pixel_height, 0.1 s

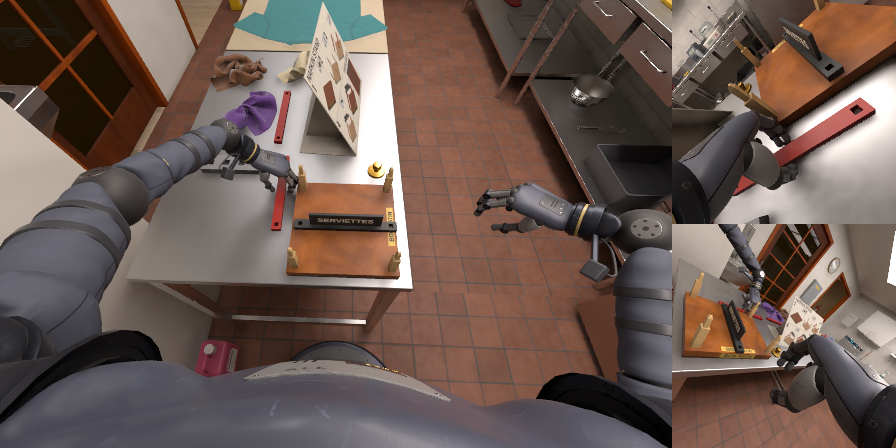R 331 503 305, -31 91 28, -68 -42 61, 34, tips 15 22 125, 24 71 126, 6 72 125, -10 40 66, -21 39 60. L -167 660 504, 0 100 0, -100 0 0, 36, tips 15 -22 124, 24 -73 125, 6 -72 125, -10 -40 66, -21 -39 60. Base. Head 5 60. Camera 676, 0 87 50, 100 0 0

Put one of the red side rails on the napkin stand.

R488217173t500500500i500501500r500500499l500500500 L280188013500500500501t500500500i500501500m500501500r500500500l500500500 B500500500 E500500
